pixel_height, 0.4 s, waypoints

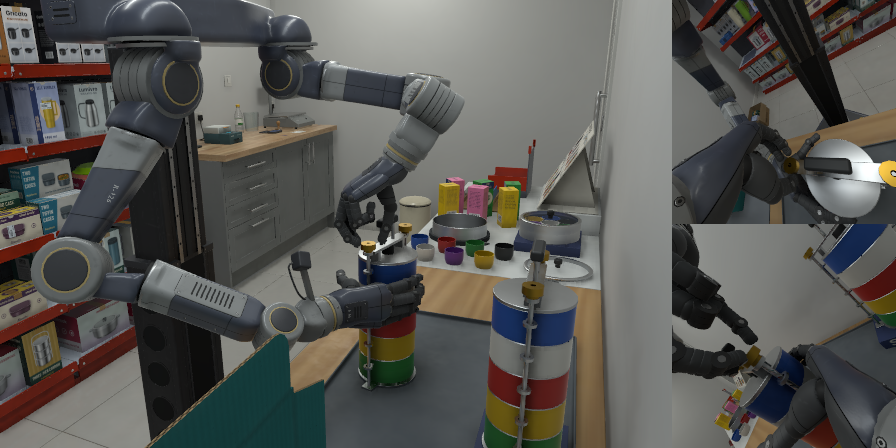R 70 370 902, 27 0 96, 96 0 -27, 96, tips 15 -24 117, 21 117 118, 4 117 118, -12 118 115, -29 114 95. L 49 281 860, 6 100 0, 100 -6 -7, 27, tips 16 -26 124, 24 -69 125, 6 -68 125, -10 -41 61, -22 -40 55. Base. Camera 575, -1 29 96, 100 2 0

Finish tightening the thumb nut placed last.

R378276205t501500500i500500500m500500500r500500500l500500500 L368240286500456501492t499497500i500505500m500504500r500501505l501501504 B500500500
